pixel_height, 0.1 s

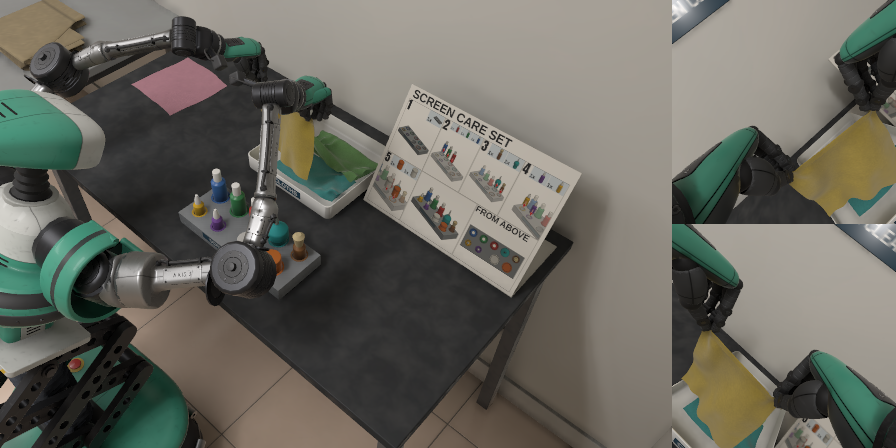R -54 884 1103, 10 96 25, 48 -27 83, 0, tips 14 41 126, 21 49 125, 3 49 126, -12 47 122, -28 49 109. L -170 883 1220, 24 96 12, -78 27 -57, 0, tips 14 -42 125, 22 -52 126, 4 -50 126, -13 -46 122, -28 -49 109. Base. Camera 1124, 1 75 66, 100 -1 0

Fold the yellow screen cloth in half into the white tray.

R316118238500500500500t502516495i499492497m501496498r500500500l500500500 L266084239500500500501t501487496i498510496m501504499r500500500l500500500 B500500500
